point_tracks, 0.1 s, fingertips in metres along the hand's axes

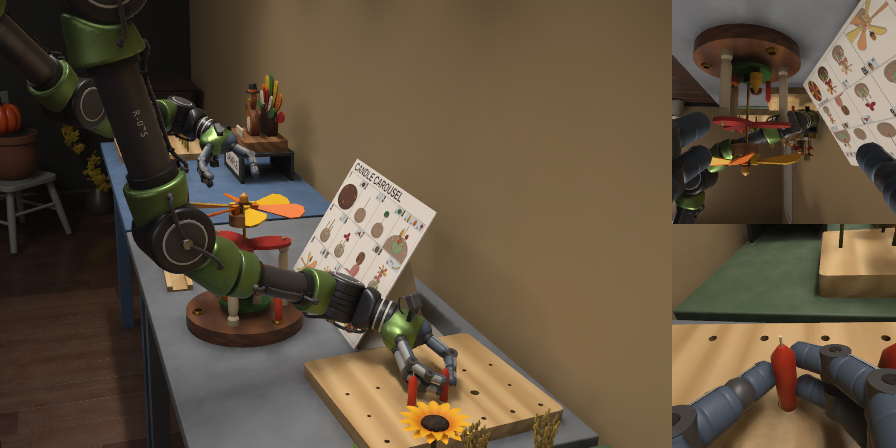R 174 252 1238, 48 59 -65, -85 14 -50, 8, tips 0 -12 145, 12 12 147, -12 13 146. L -241 -114 1772, 37 74 -56, 92 -18 36, 90, tips 0 54 145, 12 -53 146, -12 -53 146. Base. Camera 685, 3 -95 -32
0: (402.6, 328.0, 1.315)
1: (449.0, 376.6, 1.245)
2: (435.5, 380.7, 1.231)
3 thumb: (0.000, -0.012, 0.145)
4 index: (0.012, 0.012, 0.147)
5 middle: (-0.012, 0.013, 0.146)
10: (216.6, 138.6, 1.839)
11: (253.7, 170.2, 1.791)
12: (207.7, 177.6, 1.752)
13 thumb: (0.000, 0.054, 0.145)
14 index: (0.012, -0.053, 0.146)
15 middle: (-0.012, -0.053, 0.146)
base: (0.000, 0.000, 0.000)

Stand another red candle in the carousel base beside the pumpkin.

0: (403.1, 322.6, 1.312)
1: (447.7, 371.6, 1.239)
2: (438.0, 374.6, 1.229)
3 thumb: (0.000, 0.000, 0.140)
4 index: (0.012, 0.001, 0.142)
5 middle: (-0.012, 0.003, 0.143)
10: (216.5, 138.6, 1.839)
11: (253.6, 170.1, 1.791)
12: (207.6, 177.5, 1.752)
13 thumb: (0.000, 0.055, 0.145)
